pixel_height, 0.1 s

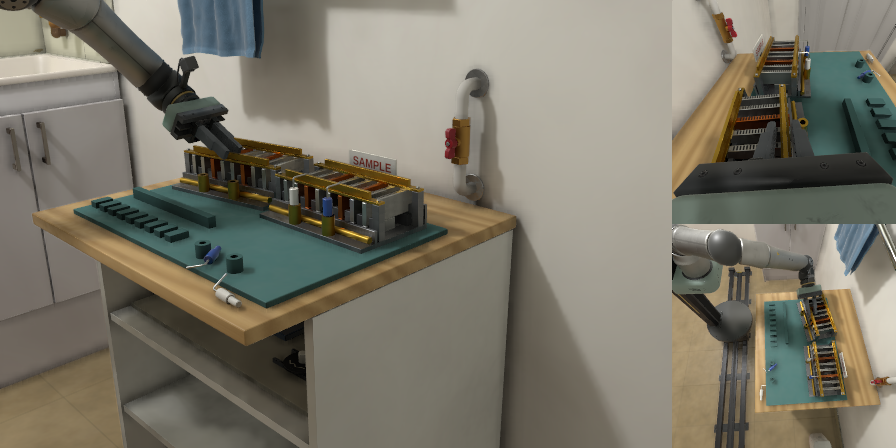R -200 308 1273, 68 51 -53, -61 0 -79, 22. Base. Camera 400, -1 34 94, 100 2 0

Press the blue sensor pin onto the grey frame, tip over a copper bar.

R228145100 B500500500
